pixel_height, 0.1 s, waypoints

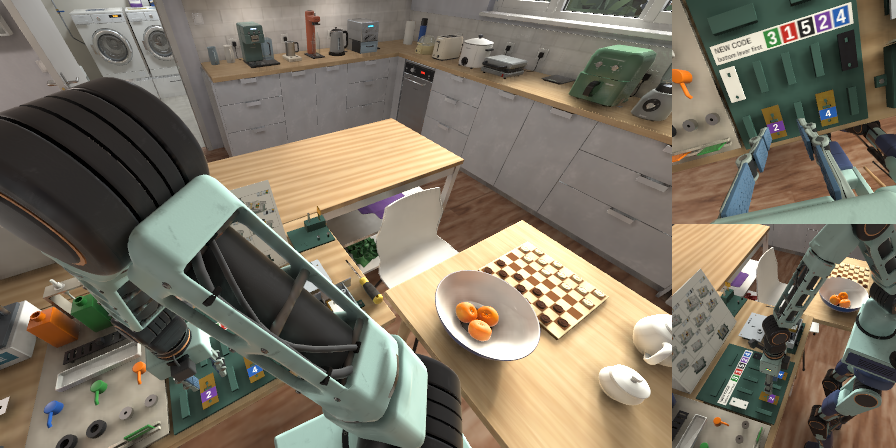R -297 679 209, 1 100 0, 88 -1 48, 48. Base. Camera 771, 0 69 73, 100 0 0

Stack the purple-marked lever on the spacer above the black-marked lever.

R201381076501500502500 B500500500
